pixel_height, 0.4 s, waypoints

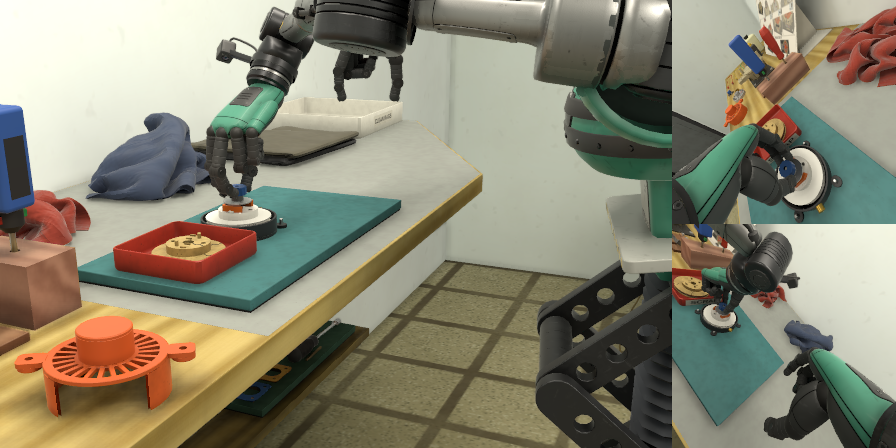R 47 160 1253, 0 100 -1, -100 0 9, 44, tips 15 6 125, 15 87 125, 7 43 74, -10 40 66, -22 39 60. L -138 257 1055, 1 100 1, 58 -1 82, 19, tips 15 -30 124, 24 -63 125, 6 -64 125, -10 -40 64, -21 -39 58. Base. Camera 339, 0 28 96, 100 2 0

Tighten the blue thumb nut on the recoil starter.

R367092179500500500501t500500500i500500500m500500500r500500500l500500500 L236184082500595499485t501489498i499506498m500505499r500500496l501499497 B500500500
